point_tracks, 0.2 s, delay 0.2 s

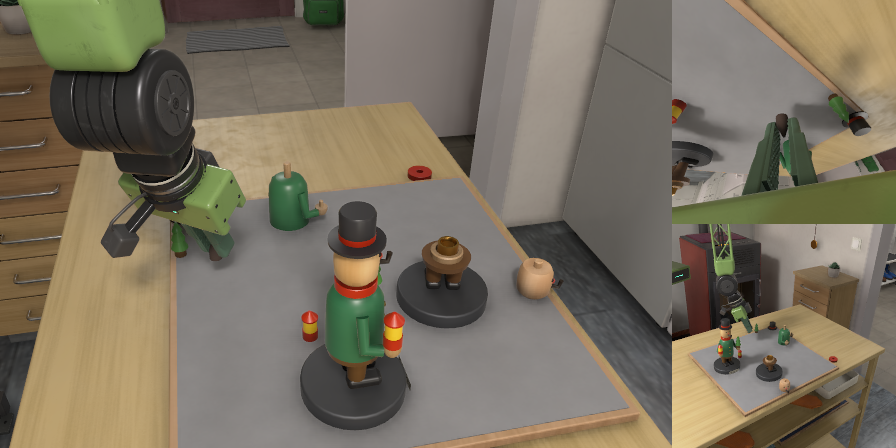R -134 28 732, 18 54 82, -90 -24 36, 13. Camera 1319, 0 -83 -56
0: (179.3, 186.1, 0.634)
1: (230.7, 251.4, 0.726)
2: (206.9, 244.1, 0.738)

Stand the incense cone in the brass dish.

0: (259.0, 166.8, 0.615)
1: (300.7, 236.1, 0.708)
2: (276.7, 229.3, 0.719)
